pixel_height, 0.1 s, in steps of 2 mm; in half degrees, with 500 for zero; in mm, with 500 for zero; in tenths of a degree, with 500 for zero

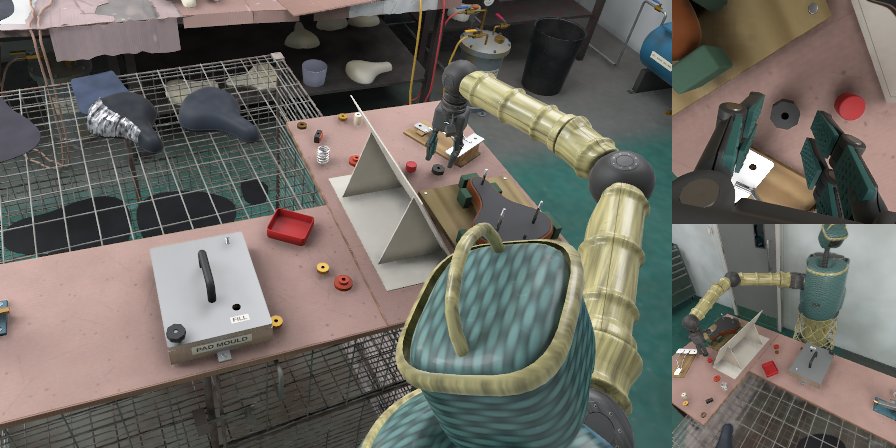R 357 969 1302, 0 100 0, -89 0 46, 49. Base. Camera 1906, 5 69 72, 100 -7 0

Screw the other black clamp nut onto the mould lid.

R440157462500513500500
